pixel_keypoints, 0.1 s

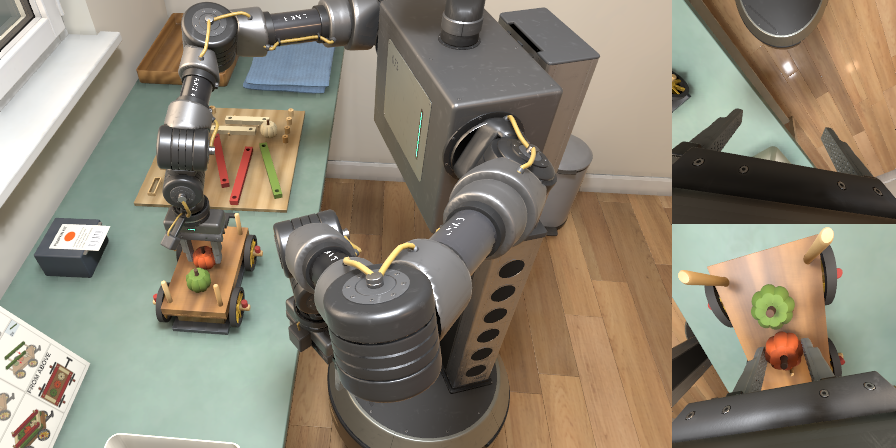R -276 66 1161, 0 69 73, -100 -6 6, 48. L -28 222 928, 0 69 72, 62 57 -55, 110. Base. Camera 1761, 0 -69 -72

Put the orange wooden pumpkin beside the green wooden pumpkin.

R358485500382546500355544500 L481635500 B500500500
